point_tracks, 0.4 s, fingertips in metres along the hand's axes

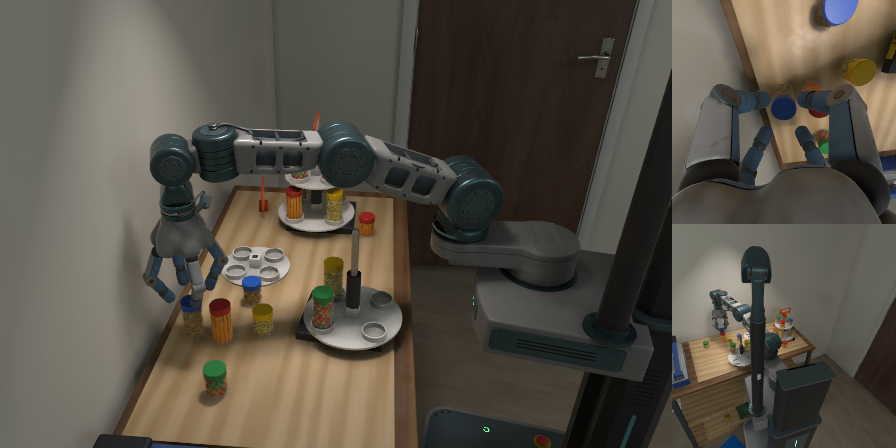R -273 119 1121, -1 86 51, 49 45 -74, 55, tips 0 -37 158, 37 0 157, 0 37 157, -37 0 158. Base. Camera 806, 2 -86 -51
0: (180.7, 232.1, 1.060)
1: (182.2, 276.7, 1.149)
2: (194.7, 298.0, 1.093)
3 thumb: (0.000, -0.037, 0.158)
4 index: (0.037, 0.000, 0.157)
5 middle: (0.000, 0.037, 0.157)
6 ring: (-0.037, 0.000, 0.158)
base: (0.000, 0.000, 0.000)

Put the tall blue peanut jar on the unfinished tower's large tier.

0: (181.1, 236.8, 1.063)
1: (182.2, 280.7, 1.152)
2: (194.9, 302.3, 1.097)
3 thumb: (0.000, -0.038, 0.158)
6 ring: (-0.037, 0.000, 0.157)
base: (0.000, 0.000, 0.001)
